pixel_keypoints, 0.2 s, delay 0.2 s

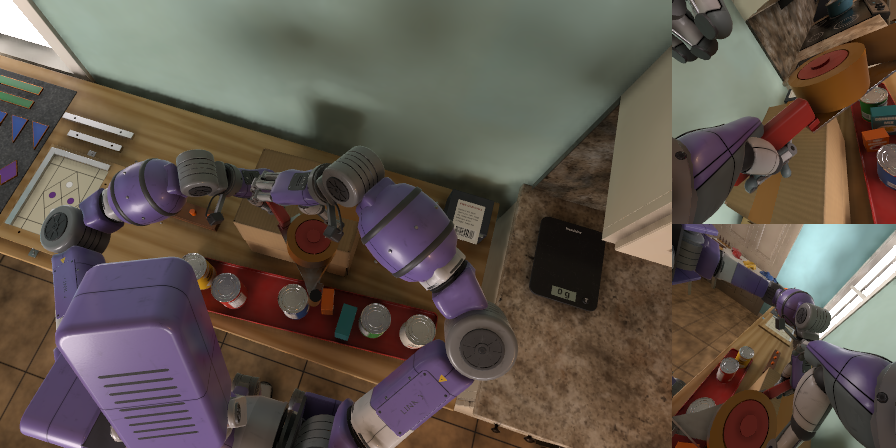R -72 -20 834, 3 35 94, -94 -31 15, 96, tips 15 -36 106, 21 129 107, 4 130 108, -12 131 105. L -155 -42 1005, -3 37 93, -93 33 -16, 0, tips 43 -74 94, 20 -39 109, 5 -33 72, -8 -27 72. Base. Camera 1219, 1 -34 -94

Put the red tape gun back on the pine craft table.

R426475480469513491407509476t499500500i500500500m499500500r500500500 L422432499426469501435470497t498479470i499505497m500499499r500503496 B500500500
